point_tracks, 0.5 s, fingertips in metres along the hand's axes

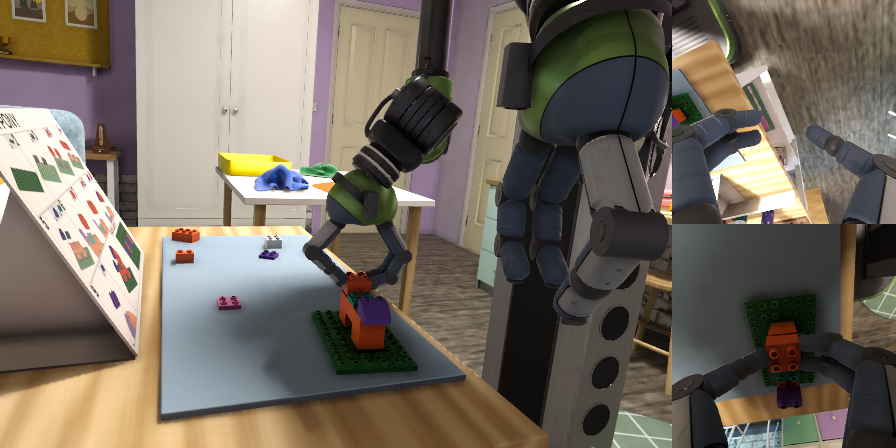R 27 82 625, -6 98 21, 97 1 23, 26, tips 0 -22 128, 12 21 130, -12 21 130. L 118 42 262, -8 98 20, -10 19 -98, 43, tips 0 31 129, 12 -30 131, -12 -30 130. Base. Camera 278, 7 -98 -21
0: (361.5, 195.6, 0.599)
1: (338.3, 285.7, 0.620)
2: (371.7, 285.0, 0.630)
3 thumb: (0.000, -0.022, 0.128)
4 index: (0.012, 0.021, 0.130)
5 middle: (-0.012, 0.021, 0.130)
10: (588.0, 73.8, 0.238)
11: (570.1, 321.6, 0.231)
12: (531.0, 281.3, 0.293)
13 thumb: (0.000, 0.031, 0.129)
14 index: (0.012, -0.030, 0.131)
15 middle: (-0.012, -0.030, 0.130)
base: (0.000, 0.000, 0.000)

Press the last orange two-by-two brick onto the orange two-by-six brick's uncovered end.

0: (360.8, 205.3, 0.603)
1: (343.1, 294.3, 0.625)
2: (365.6, 293.8, 0.632)
3 thumb: (0.000, -0.011, 0.122)
4 index: (0.012, 0.010, 0.126)
5 middle: (-0.012, 0.010, 0.125)
10: (587.9, 73.7, 0.238)
11: (570.0, 321.3, 0.231)
12: (530.9, 281.1, 0.293)
